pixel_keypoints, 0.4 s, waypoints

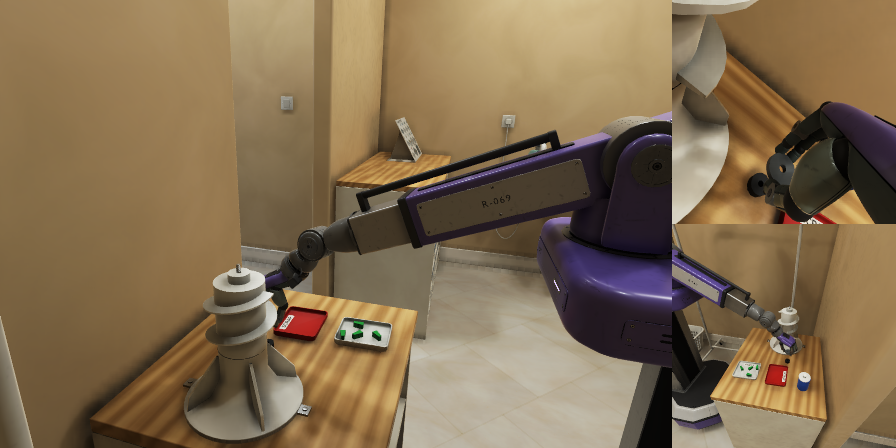R -160 220 957, -5 95 31, -96 -14 26, 29, tips 15 26 121, 21 69 122, 4 71 123, -12 65 119, -28 67 108. Camera 584, 2 -95 -30

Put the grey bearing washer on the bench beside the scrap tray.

R432590522438662524425657520t499510498i500494499m501495499r500501500l500500500
